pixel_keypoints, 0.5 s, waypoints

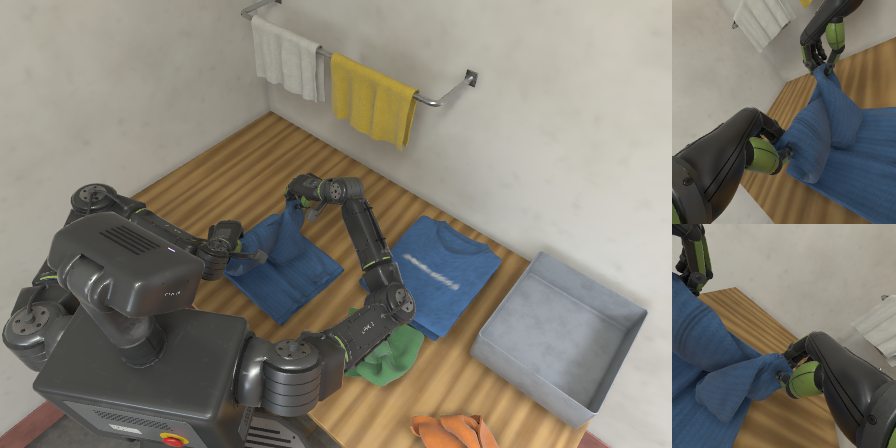R -108 -51 1268, -24 45 86, -74 -65 13, 2, tips 17 45 122, 22 62 126, 4 61 125, -12 55 122, -27 57 109. L -251 57 1181, -1 38 92, 1 92 -38, 1, tips 18 -44 122, 20 -62 125, 3 -58 125, -13 -54 122, -28 -56 109. Base. Camera 1924, 0 -65 -76

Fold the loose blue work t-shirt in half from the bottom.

R477462517470496515466491514t503526485i498479491m500490495r500500500l500500500 L402535515412560515413554512t502473485i500520492m501510496r500500500 B500500500
